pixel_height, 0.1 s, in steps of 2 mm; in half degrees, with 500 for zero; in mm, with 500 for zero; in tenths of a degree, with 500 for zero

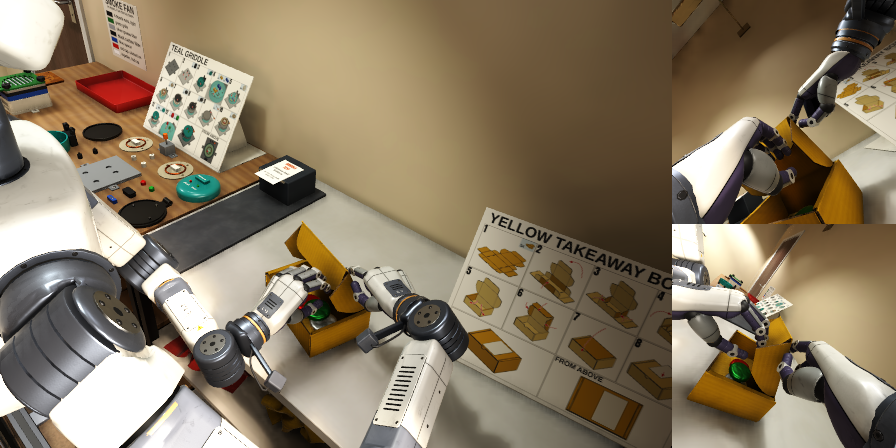R 96 656 660, -20 86 47, -34 -51 79, 0, tips 33 78 94, 28 113 120, 5 40 64, -10 38 59, -22 38 55. L 12 658 674, 60 46 65, -31 89 -34, 18, tips 15 -30 124, 21 -62 125, 4 -64 125, -13 -65 122, -28 -67 109. Base. Camera 1575, 4 59 81, 100 -6 0

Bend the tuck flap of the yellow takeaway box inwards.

R359309455496504498501t500500500i501496501m500500500r500500500l500500500 L316302451491500508501t500500500i500499501r500500500l500500500 B500500500
